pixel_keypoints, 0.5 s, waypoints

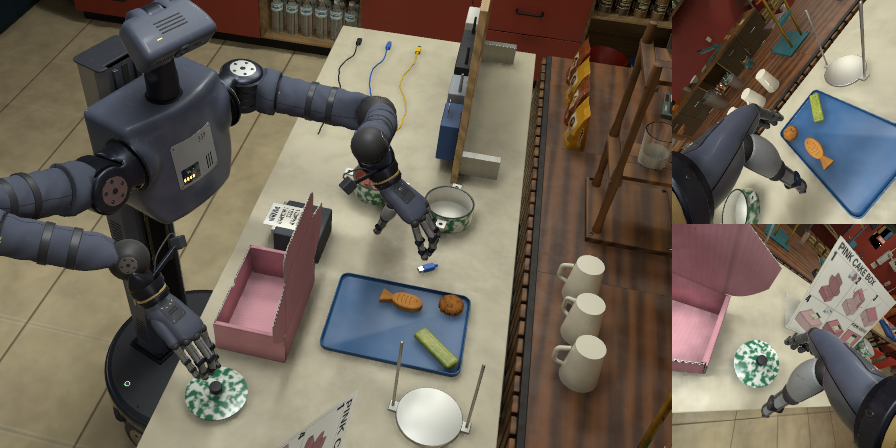R -274 238 1405, -3 72 69, 82 41 -39, 96, tips 15 -12 123, 21 106 124, 4 106 125, -13 107 122, -28 104 102. L 136 37 1546, -3 72 69, -82 -41 39, 96, tips 15 12 123, 21 -106 124, 4 -106 125, -13 -107 122, -28 -104 102. Base. Camera 1280, 3 -72 -69

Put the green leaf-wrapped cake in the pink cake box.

R347623500332663500377707500 L569459500540505500587541500 B522500494
